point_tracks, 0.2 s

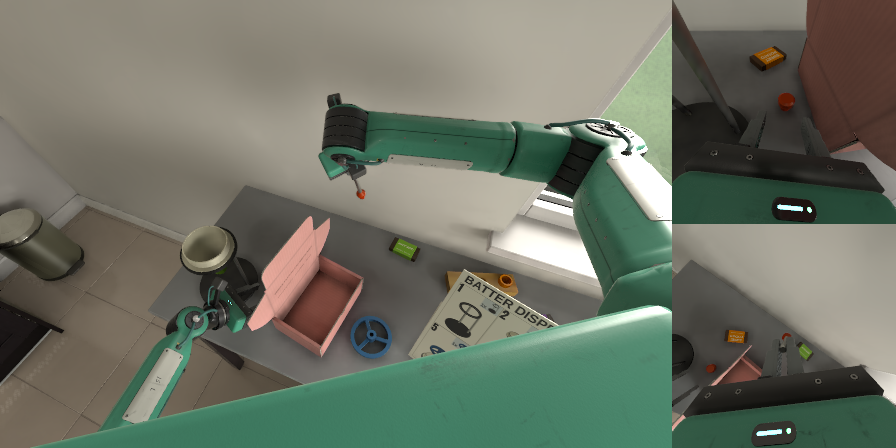R 36 -126 718, 10 9 99, 89 -44 -5, 8. L -203 194 866, 60 -15 79, 69 59 -41, 52. Base. Head -12 54. Camera 869, 0 -59 -81
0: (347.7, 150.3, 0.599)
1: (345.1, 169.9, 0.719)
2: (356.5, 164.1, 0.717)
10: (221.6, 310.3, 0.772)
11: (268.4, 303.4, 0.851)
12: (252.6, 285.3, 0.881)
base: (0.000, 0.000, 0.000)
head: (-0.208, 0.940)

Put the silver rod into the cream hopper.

0: (321.6, 138.1, 0.591)
1: (321.2, 162.4, 0.709)
2: (331.0, 155.9, 0.710)
